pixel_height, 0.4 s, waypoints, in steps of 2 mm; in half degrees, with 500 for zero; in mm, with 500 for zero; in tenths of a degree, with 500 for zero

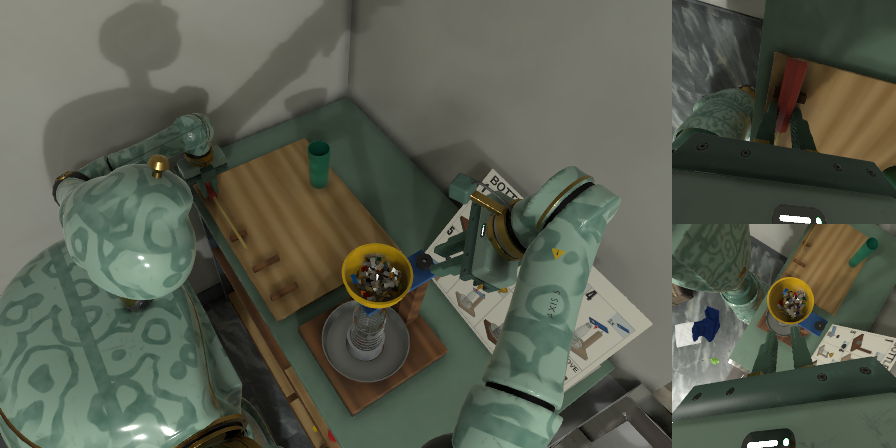R 162 574 364, -42 87 26, 26 -16 95, 20. L -311 1007 849, 1 100 -1, 84 0 55, 19. Base. Camera 1845, 2 80 59, 100 -2 0

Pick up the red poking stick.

R442259635 L209180441497510495481 B500500500
